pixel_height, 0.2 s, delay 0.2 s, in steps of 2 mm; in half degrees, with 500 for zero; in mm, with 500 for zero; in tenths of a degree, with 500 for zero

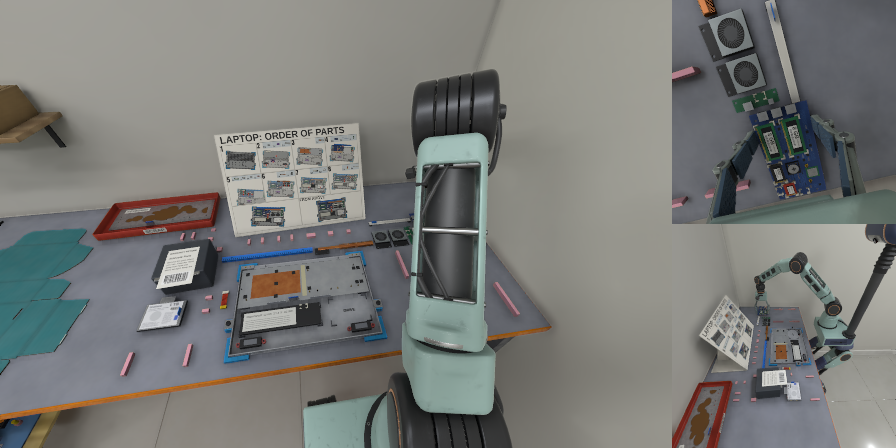R 289 551 595, 1 100 1, -13 -1 99, 90. Base. Camera 1384, 0 69 72, 100 0 0

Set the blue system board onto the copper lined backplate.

R418215430500500500489 B500500500
